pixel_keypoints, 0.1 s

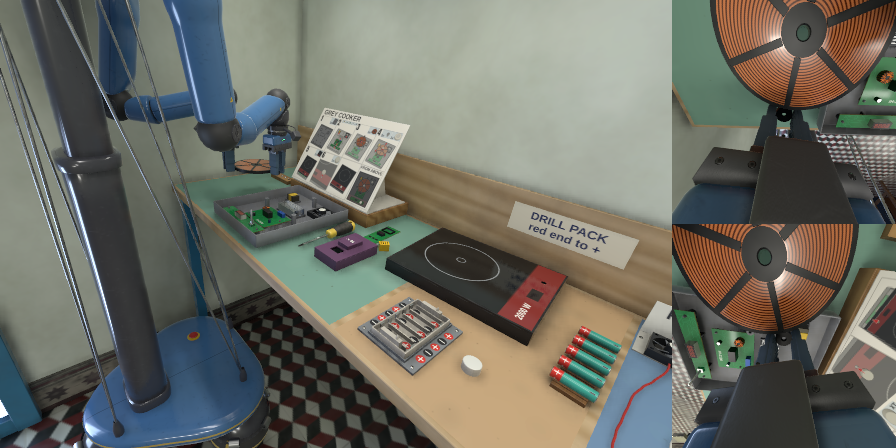R -201 -185 1112, -8 90 43, 49 -34 80, 22. L -366 -196 1105, -9 90 44, 51 42 -75, 22. Base. Camera 1295, 7 -90 -43

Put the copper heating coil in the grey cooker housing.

R444369470442424480447423463 L395361491398416498397414484
